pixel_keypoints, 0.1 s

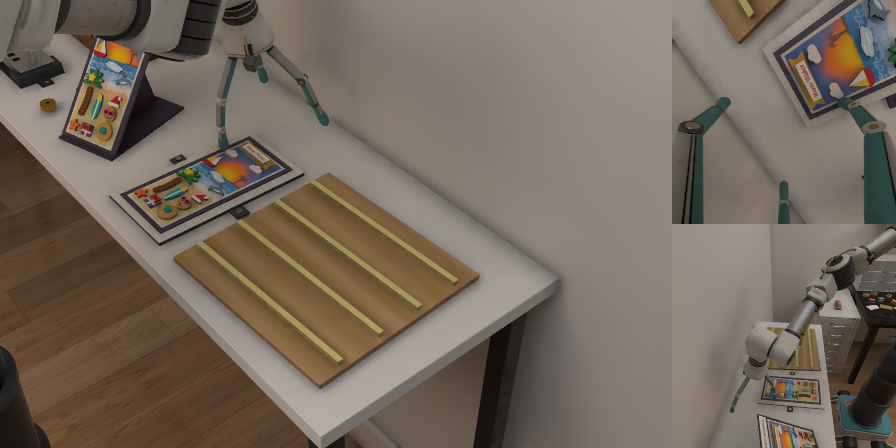R -109 -184 1577, 18 65 74, -92 -15 35, 175, tips 0 -96 200, 84 49 199, -83 48 200. Base. Camera 925, 0 -76 -65

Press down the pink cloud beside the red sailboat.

R418251499488345499384325499i500500500m500500500
